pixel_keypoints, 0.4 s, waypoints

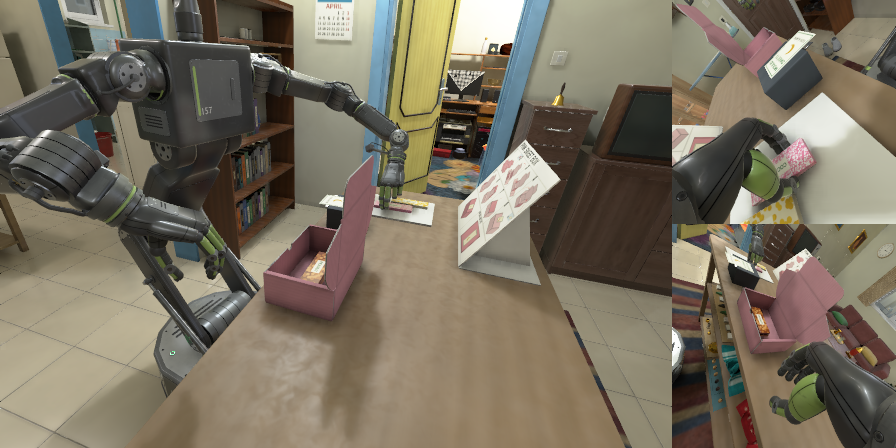R -229 72 527, 3 87 49, 89 -24 38, 31, tips 15 23 124, 21 70 125, 4 70 125, -13 70 121, -27 72 109. L 176 -73 1150, 1 90 43, 32 -41 86, 40, tips 15 -18 124, 24 -74 125, 6 -73 125, -10 -41 57, -22 -42 51. Base. Camera 1240, 5 -89 -45

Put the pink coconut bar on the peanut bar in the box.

R337464500343571502372558499t500500500i500500500m500499500l500499500 L550400482549448479546455489t501486497i500508499m500507498r500499499l501501501 B500500500
